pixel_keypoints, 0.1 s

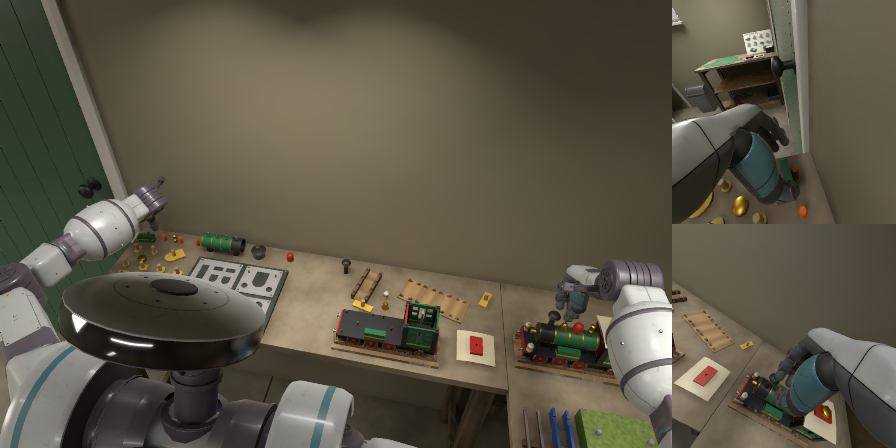R 551 203 1099, -1 77 64, 20 -63 75, 13, tips 22 41 153, 34 75 155, 9 74 154. L -675 9 1610, 2 47 88, 100 5 -4, 64, tips 21 -16 153, 34 -101 155, 9 -100 154. Base. Camera 1115, 1 -77 -64

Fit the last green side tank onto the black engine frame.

R747574500t499500500i500500500 L294484507318510507298508506t500501500i500500500m500500500 B500500500
